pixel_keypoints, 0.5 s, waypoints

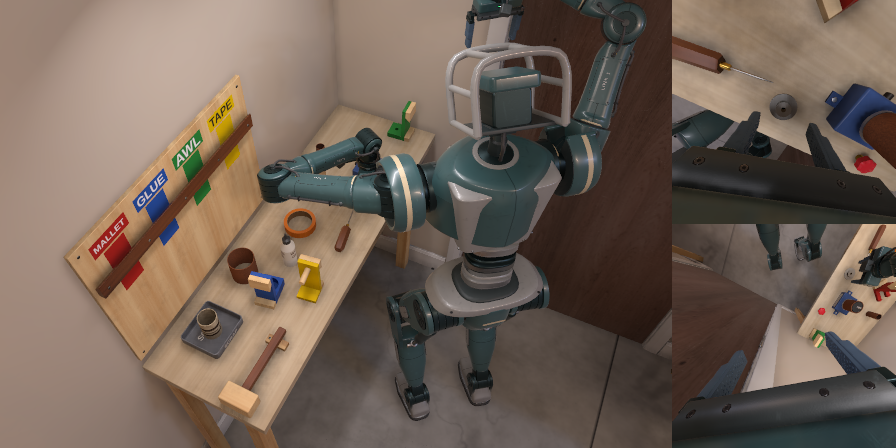R 400 -482 1511, 4 61 79, -97 21 -10, 110. L 99 -101 1779, 5 61 79, 20 -79 59, 65. Base. Camera 1421, -4 -61 -79

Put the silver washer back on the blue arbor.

R660159500 L531415508534439507529470507 B500500500
